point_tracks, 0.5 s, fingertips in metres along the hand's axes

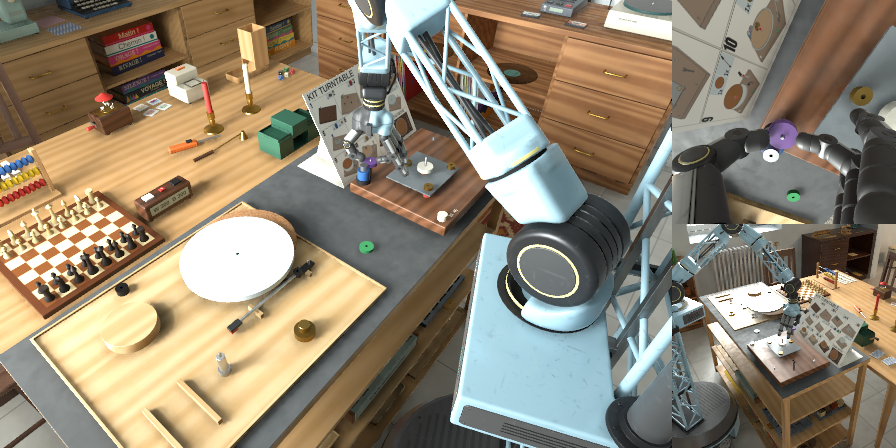R 103 -185 1377, 1 74 67, 97 15 -19, 31, tips 0 -30 159, 30 95 176, 0 25 160, -30 103 174. Base. Camera 1709, -1 -74 -67
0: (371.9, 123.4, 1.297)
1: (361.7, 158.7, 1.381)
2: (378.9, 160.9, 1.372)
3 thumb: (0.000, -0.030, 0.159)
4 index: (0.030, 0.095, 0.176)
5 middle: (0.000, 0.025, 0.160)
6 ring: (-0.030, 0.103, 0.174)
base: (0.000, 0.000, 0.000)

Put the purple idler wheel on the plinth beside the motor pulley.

0: (371.9, 123.4, 1.297)
1: (361.0, 158.6, 1.382)
2: (379.5, 161.0, 1.371)
3 thumb: (0.000, -0.032, 0.158)
4 index: (0.030, 0.097, 0.175)
5 middle: (0.000, 0.027, 0.160)
6 ring: (-0.030, 0.104, 0.173)
